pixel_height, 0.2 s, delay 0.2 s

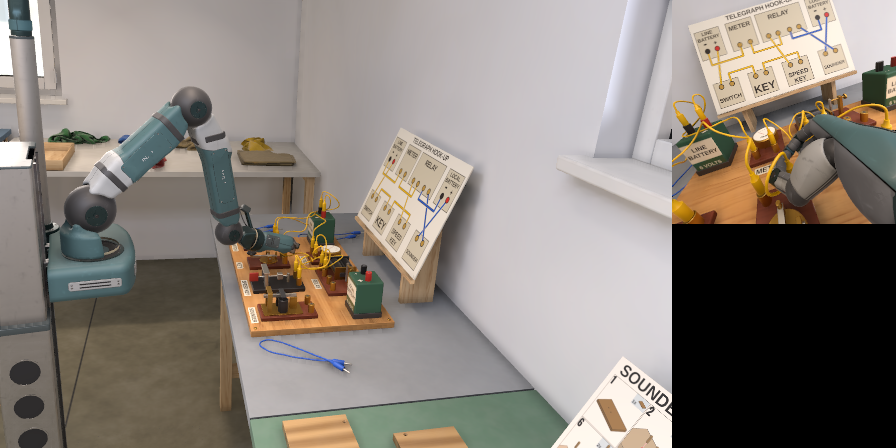R -97 678 1687, 21 53 82, 97 -1 -24, 0, tips 22 41 107, 20 49 107, 7 45 63. Base. Camera 755, 2 33 94, 100 -7 0

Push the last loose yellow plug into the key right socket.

R287247077500500500507t495490500i498514500m500499507 B500500500
